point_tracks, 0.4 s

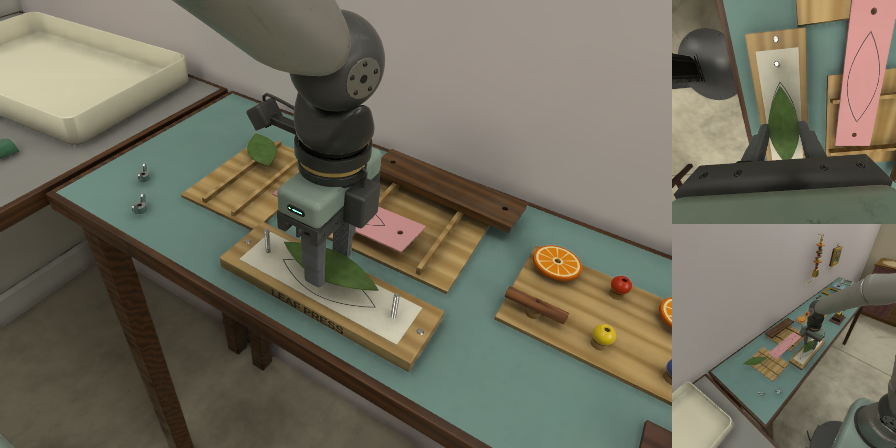R -8 38 559, -4 75 66, 55 -53 64, 42. Camera 455, 3 -75 -66
0: (331.3, 167.1, 0.480)
1: (311.1, 275.7, 0.539)
2: (343.5, 242.4, 0.579)

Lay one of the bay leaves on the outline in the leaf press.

0: (330.1, 188.7, 0.495)
1: (311.6, 291.4, 0.555)
2: (342.4, 258.3, 0.594)
